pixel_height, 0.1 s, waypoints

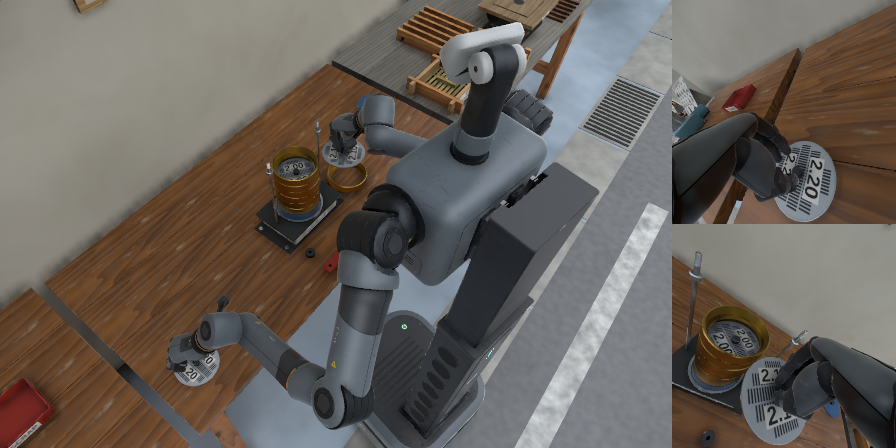R 24 994 959, 1 100 1, -67 0 74, 8, tips 17 35 123, 24 58 124, 6 60 125, -13 54 121. L -359 1222 454, 0 100 1, 100 0 7, 27, tips 17 -25 124, 26 -69 124, 6 -68 125, -15 -69 121. Base. Camera 1274, 0 82 58, 100 0 0

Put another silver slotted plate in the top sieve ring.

R327152293500488500493t502518493i499490496m500492497r500501500 L192355052500501499501t500501500i500500500m500500500r500500500 B500500500
